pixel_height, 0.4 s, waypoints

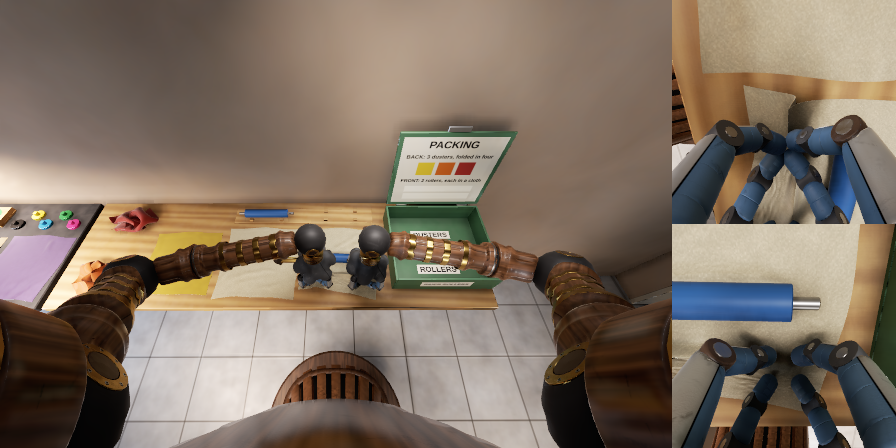R 96 853 345, 0 100 5, 70 4 -71, 30, tips 0 -25 179, 24 0 179, 1 24 179, -24 0 179. L -66 854 349, 0 100 5, -70 -4 71, 8, tips 0 16 172, 10 1 170, 0 -11 170, -11 1 170. Base. Head 0 56. Camera 873, 0 83 56, 100 0 0

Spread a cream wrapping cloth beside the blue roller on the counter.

R363278018499500500470t500515492i476500488m499478488r523500488 L316277018500500500513t500504507i509499508m500492508r491499508 B500500500
